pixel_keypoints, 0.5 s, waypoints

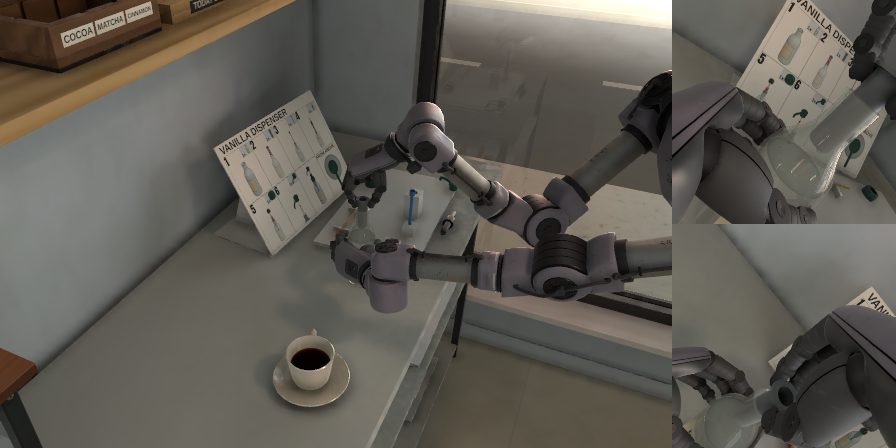R 58 -49 1297, -6 77 64, -99 -13 6, 17, tips 15 29 124, 22 62 125, 5 60 125, -12 43 56, -28 40 51. L 58 38 1355, 28 -31 91, 96 17 -24, 58, tips 16 -11 124, 24 -83 125, 5 -84 126, -14 -85 122, -35 -78 109. Base. Camera 1694, 0 -82 -57

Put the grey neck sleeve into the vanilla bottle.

R553373543563446536533439541t500486500i502516500m500517500r500498508l500498505 L510552500538527501511520499t503471495i499516498m500510498r500505500l499501500 B500500500
